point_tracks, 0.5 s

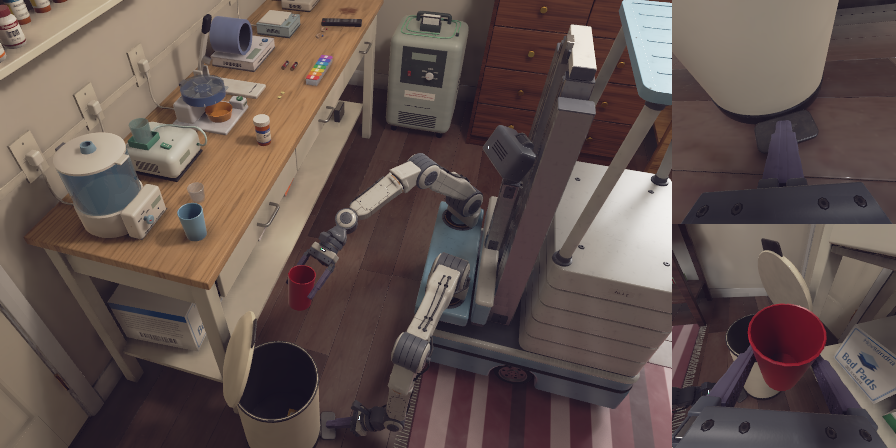R -104 187 1466, -56 80 -20, -79 -44 42, 72. L -19 661 1655, -81 29 51, 19 -69 70, 0. Camera 1668, -1 -71 -71
0: (322.7, 253.5, 1.491)
1: (311.7, 294.9, 1.447)
2: (287.8, 279.3, 1.486)
10: (359.8, 420.1, 1.595)
11: (329.9, 420.4, 1.662)
12: (328.7, 426.3, 1.648)

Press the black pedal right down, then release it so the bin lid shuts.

0: (313.8, 290.5, 1.463)
1: (300.3, 330.3, 1.393)
2: (276.6, 315.0, 1.430)
10: (359.1, 420.2, 1.604)
11: (330.0, 420.8, 1.673)
12: (328.8, 426.7, 1.659)
